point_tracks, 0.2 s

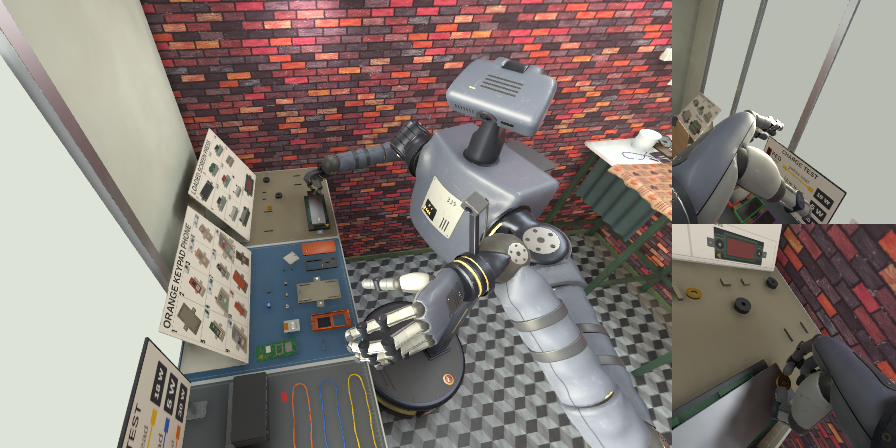R -97 -143 1394, -1 69 72, -63 -57 54, 8, tips 17 30 107, 18 62 108, 6 45 64, -10 42 57, -22 41 52. L 38 116 439, -93 19 33, 23 -41 88, 96, tips 15 12 123, 21 -106 124, 4 -106 125, -13 -107 122, -28 -104 102. Base. Camera 1805, 1 -69 -72
0: (311.8, 168.2, 1.308)
1: (314.7, 192.2, 1.386)
2: (310.9, 188.9, 1.402)
3: (0.017, 0.030, 0.107)
4: (0.018, 0.062, 0.108)
5: (0.006, 0.045, 0.064)
6: (-0.010, 0.042, 0.057)
7: (-0.022, 0.041, 0.052)
10: (453.6, 297.1, 0.399)
11: (368.4, 282.8, 0.490)
12: (355.4, 337.2, 0.388)
13: (0.015, 0.012, 0.123)
14: (0.021, -0.106, 0.124)
15: (0.004, -0.106, 0.125)
16: (-0.013, -0.107, 0.122)
17: (-0.028, -0.104, 0.102)
base: (0.000, 0.000, 0.000)

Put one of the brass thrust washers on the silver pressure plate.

0: (311.8, 169.0, 1.311)
1: (314.2, 192.4, 1.392)
2: (311.5, 190.1, 1.402)
3: (0.018, 0.033, 0.105)
4: (0.019, 0.057, 0.106)
6: (-0.011, 0.042, 0.056)
7: (-0.021, 0.041, 0.052)
10: (453.7, 297.1, 0.399)
11: (368.5, 282.8, 0.490)
12: (355.4, 337.2, 0.387)
